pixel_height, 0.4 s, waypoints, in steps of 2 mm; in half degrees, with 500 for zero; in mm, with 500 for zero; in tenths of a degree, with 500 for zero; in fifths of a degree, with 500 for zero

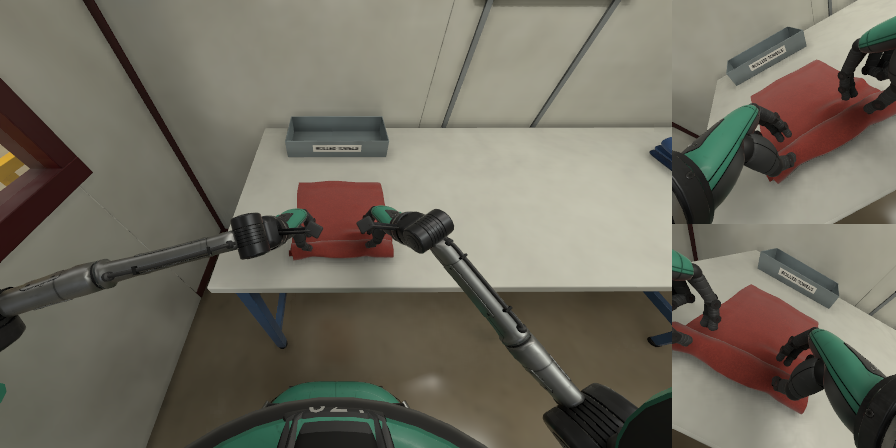R 82 487 362, -26 96 7, -6 -9 99, 24, tips 15 27 124, 24 66 125, 6 66 125, -10 40 66, -21 39 59. L -65 487 352, 27 96 7, -7 10 -99, 24, tips 15 -27 124, 24 -66 125, 6 -66 125, -10 -41 66, -21 -39 59. Base. Head 0 46. Camera 1341, 0 77 64, 100 0 0

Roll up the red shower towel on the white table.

R367239425516500499501t500500500i500500500m500500500r500500499l500500500 L308242425516500501501t500500500i500500500m500499500r500500500l501500499
